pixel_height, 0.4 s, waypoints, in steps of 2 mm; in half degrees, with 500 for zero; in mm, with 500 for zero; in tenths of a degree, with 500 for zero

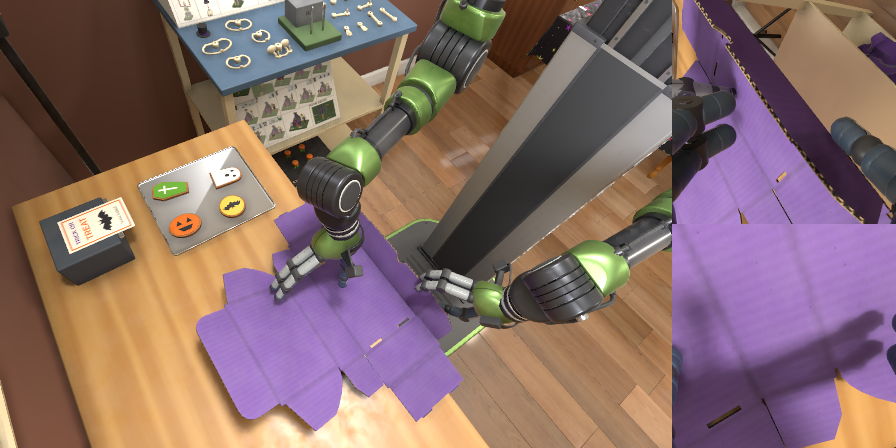R 27 654 250, -32 86 -39, -84 -45 -30, 126, tips 0 -75 146, 12 74 147, -12 74 147. L 256 643 235, -66 66 34, 60 75 -29, 60, tips 0 39 145, 12 -38 146, -12 -38 146. Base. Camera 1486, 9 86 51, 99 -11 0

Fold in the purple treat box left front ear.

R314285411499500503500t500488493i500500500m500500500 L440305418492525490500t500500500i500500500m500500500 B500500500
